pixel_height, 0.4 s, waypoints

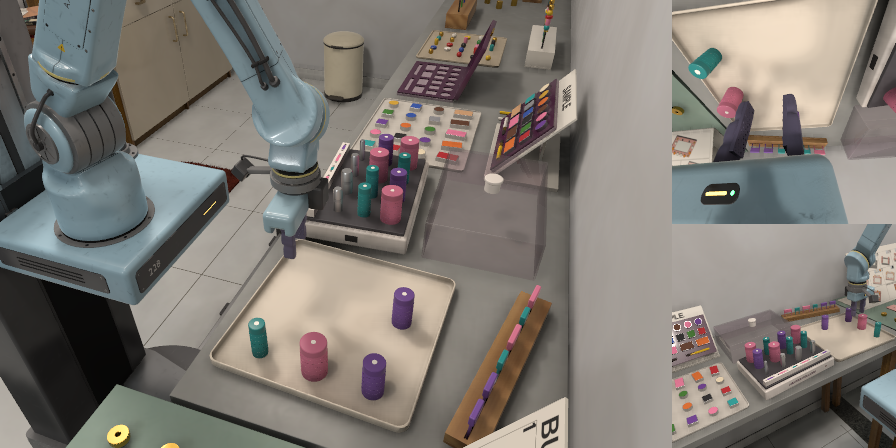R -55 492 622, 1 100 0, 27 0 96, 36. Camera 633, 0 61 79, 100 0 0

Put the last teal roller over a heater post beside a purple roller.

R264284114500500500500
